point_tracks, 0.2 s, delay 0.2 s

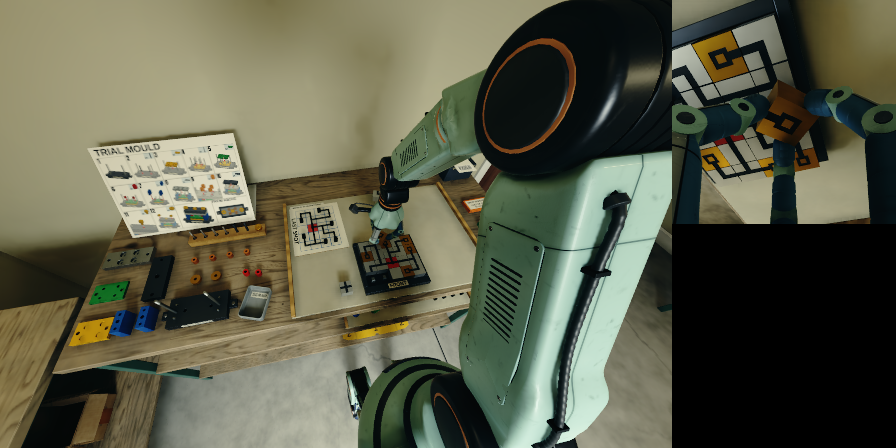R 136 35 709, -1 59 80, 59 -65 48, 32, tips 0 -20 145, 22 12 146, -22 13 147. Base. Camera 682, 0 -59 -80
0: (386.5, 209.5, 0.613)
1: (374.9, 240.2, 0.697)
2: (383.2, 229.0, 0.722)
3: (0.000, -0.020, 0.145)
4: (0.022, 0.012, 0.146)
5: (-0.022, 0.013, 0.147)
base: (0.000, 0.000, 0.000)

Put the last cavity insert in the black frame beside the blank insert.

0: (392.5, 236.4, 0.569)
1: (378.2, 261.3, 0.661)
2: (389.2, 256.8, 0.670)
3: (0.000, -0.014, 0.142)
4: (0.004, 0.007, 0.138)
5: (-0.003, 0.007, 0.139)
